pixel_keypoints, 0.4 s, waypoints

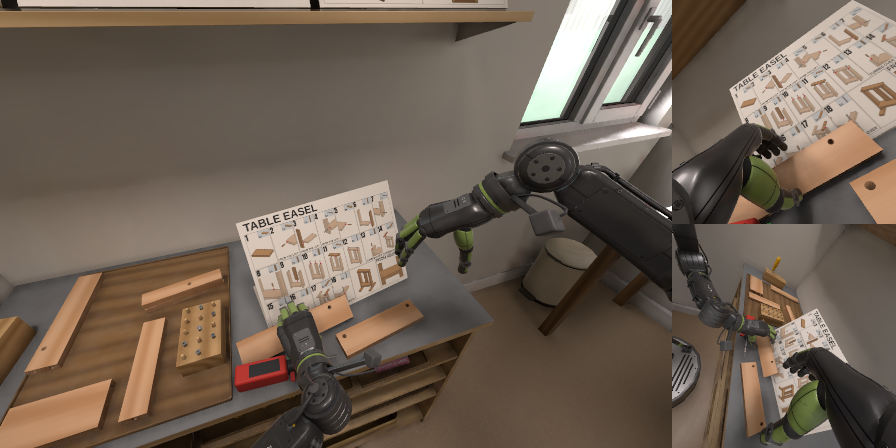R 174 70 490, 1 79 61, -98 -13 18, 90, tips 15 -6 124, 21 99 126, 4 99 125, -12 100 121, -27 96 107. L -75 240 634, -18 30 94, 39 90 -21, 58, tips 15 -12 125, 21 -85 126, 4 -86 125, -13 -88 121, -27 -86 110. Base. Head -13 38. Camera 637, 0 -79 -61

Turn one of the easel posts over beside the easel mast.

R611474500628563499562549501t500500500i500500500m500500500r500500500l499503498 L470656540473677533460626534t500506500i500498500m500499500r500500500l499497499 B500500500
